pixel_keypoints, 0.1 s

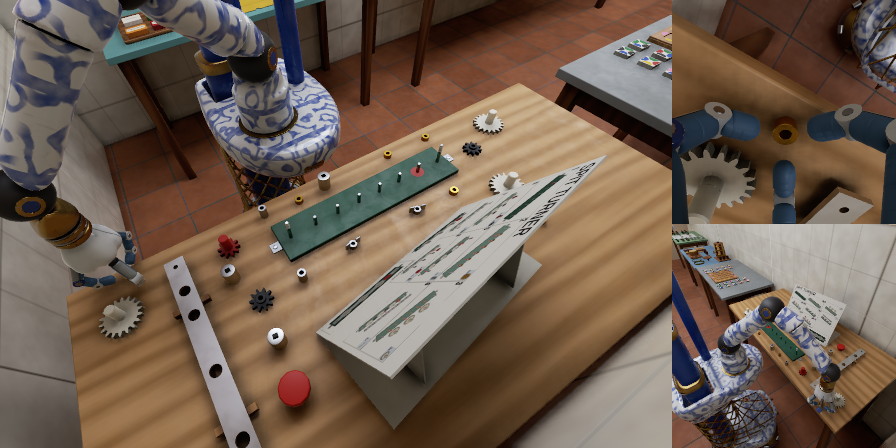R -424 103 645, 5 57 82, 85 -45 27, 38, tips 0 -28 133, 23 13 133, -23 14 133. Base. Camera 1423, -5 -57 -82

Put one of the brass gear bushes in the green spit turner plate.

R252528503279583504306564501t500502500i499500500m501500500
